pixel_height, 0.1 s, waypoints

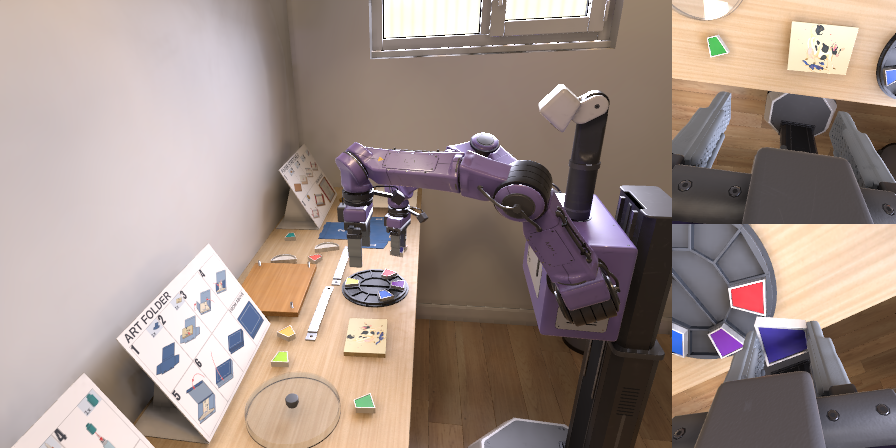R 170 713 1377, -1 100 0, 48 0 88, 42. L 29 498 955, 0 100 0, 23 0 97, 94. Base. Camera 816, -2 41 91, 100 6 0

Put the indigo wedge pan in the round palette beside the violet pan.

R393264093499388500490 L359250319
